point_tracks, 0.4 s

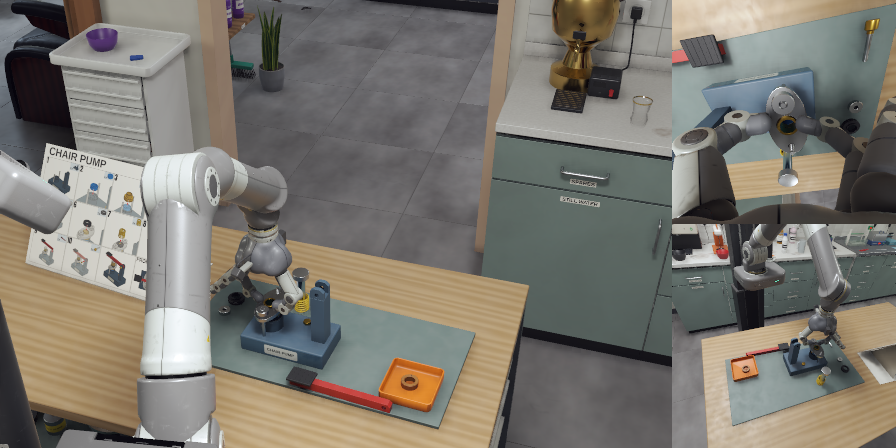R -143 169 1858, 1 84 55, -83 -30 47, 27, tips 0 -27 158, 30 122 159, 0 24 160, -30 122 159. Camera 1285, -1 -83 -55
0: (263.9, 256.8, 1.792)
1: (275.9, 307.2, 1.847)
2: (258.1, 299.5, 1.869)
3: (0.000, -0.027, 0.158)
4: (0.030, 0.122, 0.159)
5: (0.000, 0.024, 0.160)
6: (-0.030, 0.122, 0.159)

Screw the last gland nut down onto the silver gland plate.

0: (251.0, 241.8, 1.804)
1: (266.7, 292.1, 1.860)
2: (240.8, 285.1, 1.880)
3: (0.000, -0.034, 0.158)
4: (0.030, 0.125, 0.156)
5: (0.000, 0.032, 0.160)
6: (-0.030, 0.126, 0.155)
